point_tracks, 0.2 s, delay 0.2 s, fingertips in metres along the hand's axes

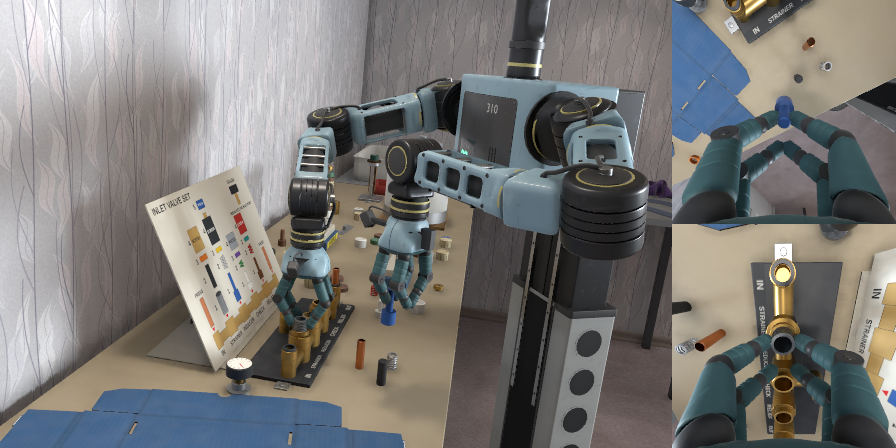R -60 168 1180, -6 97 23, -97 -11 20, 20, tips 19 -19 132, 19 17 131, -19 15 131, -19 -15 130. L 102 117 1030, -7 96 25, 68 -14 72, 6, tips 18 11 130, 19 -11 130, -19 -6 128, -19 5 128. Base. Camera 1348, 7 -96 -25
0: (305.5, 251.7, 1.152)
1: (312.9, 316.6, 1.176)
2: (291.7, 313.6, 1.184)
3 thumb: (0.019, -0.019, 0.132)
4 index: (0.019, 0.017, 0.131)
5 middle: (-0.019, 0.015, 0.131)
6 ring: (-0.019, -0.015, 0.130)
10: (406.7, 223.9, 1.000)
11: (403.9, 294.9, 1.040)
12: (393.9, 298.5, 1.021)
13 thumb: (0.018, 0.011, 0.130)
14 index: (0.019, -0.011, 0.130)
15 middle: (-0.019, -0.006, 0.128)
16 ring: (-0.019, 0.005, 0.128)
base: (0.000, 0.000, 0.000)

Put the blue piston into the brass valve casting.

0: (306.6, 241.9, 1.150)
1: (318.1, 307.6, 1.173)
2: (288.9, 303.5, 1.184)
3 thumb: (0.019, -0.027, 0.132)
4 index: (0.019, 0.026, 0.131)
5 middle: (-0.019, 0.024, 0.131)
6 ring: (-0.019, -0.024, 0.131)
10: (406.3, 224.0, 1.000)
11: (402.4, 295.4, 1.038)
12: (394.7, 298.2, 1.024)
13 thumb: (0.018, -0.002, 0.124)
14 index: (0.020, 0.011, 0.119)
15 middle: (-0.019, 0.009, 0.120)
16 ring: (-0.019, -0.010, 0.120)
